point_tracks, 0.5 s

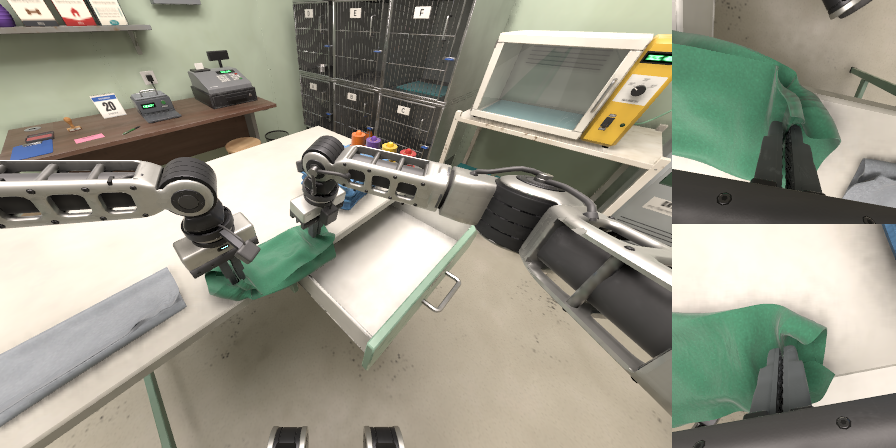R -52 17 542, -15 61 78, 73 -46 51, 2. L -196 101 439, -2 72 70, -73 46 -50, 5. Base. Head 0 43. Camera 1243, 0 -73 -68
0: (318.4, 194.9, 0.448)
1: (309.9, 232.1, 0.536)
2: (317.1, 227.7, 0.547)
10: (213.2, 232.4, 0.355)
11: (228.8, 278.4, 0.432)
12: (241.1, 270.9, 0.445)
base: (0.000, 0.000, 0.000)
head: (-0.001, 0.749)

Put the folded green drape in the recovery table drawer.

0: (318.3, 194.9, 0.448)
1: (310.2, 231.9, 0.536)
2: (316.7, 227.9, 0.546)
10: (200.9, 239.3, 0.346)
11: (208.3, 291.5, 0.413)
12: (241.5, 271.2, 0.446)
head: (0.000, 0.747)
